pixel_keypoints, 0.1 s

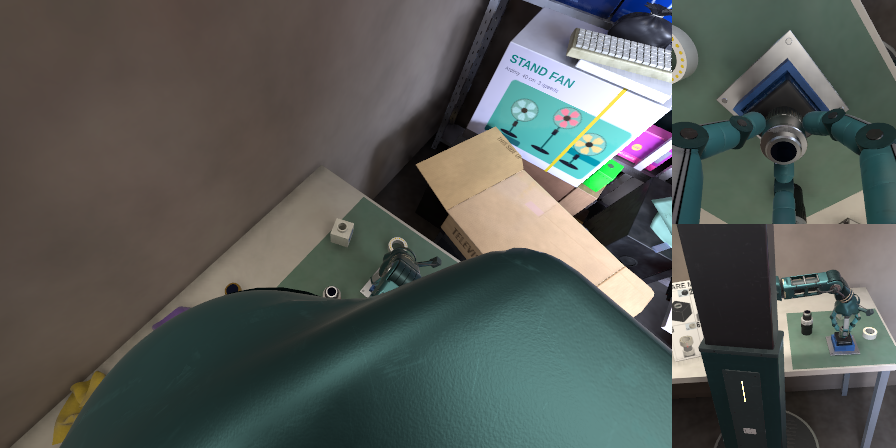R 156 161 856, 0 46 89, -36 83 -43, 37, tips 0 -27 152, 23 14 152, -23 13 152. Base. Camera 915, 0 -46 -89

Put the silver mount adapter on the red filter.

R562562500554568503556602497t500498500i501501500m500500500
